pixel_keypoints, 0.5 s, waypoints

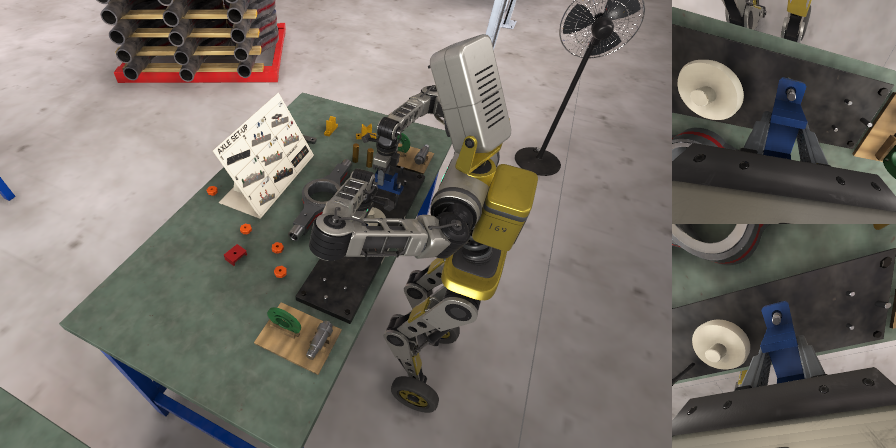R 168 -164 1455, 0 68 74, 45 -66 60, 36. L 70 21 1283, -1 67 74, -43 67 -61, 36. Base. Camera 1933, 1 -68 -74

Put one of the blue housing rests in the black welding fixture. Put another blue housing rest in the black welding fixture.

R547416539542458539547447534 L522493545518539545523524539 B500500500
